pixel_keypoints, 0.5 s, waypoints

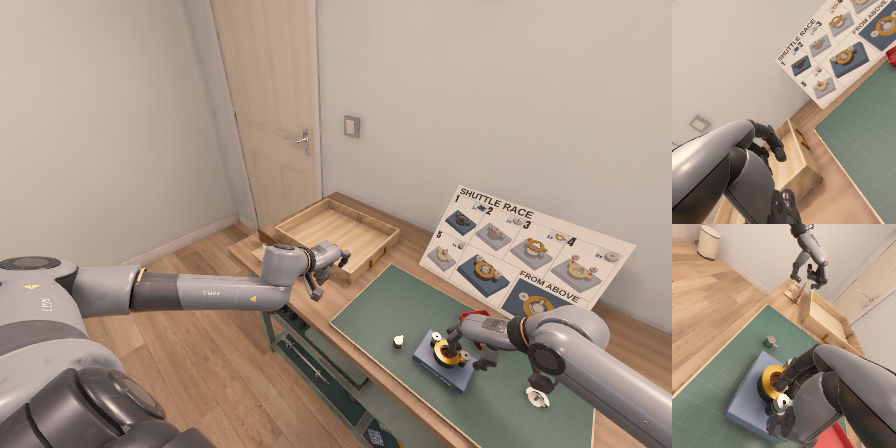R 291 293 566, 0 82 57, -67 -42 61, 31, tips 17 23 124, 26 71 125, 6 70 124, -13 40 66. L -9 131 708, 12 58 81, -64 66 -38, 20, tips 17 -21 108, 26 -72 109, 6 -44 75, -13 -40 66. Camera 1440, 0 -82 -57

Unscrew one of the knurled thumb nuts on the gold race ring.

R645647500632711495623681504i500500500m500500500r500500500 L489537500490579498501559502t500500500i500500500m500500500r500500500
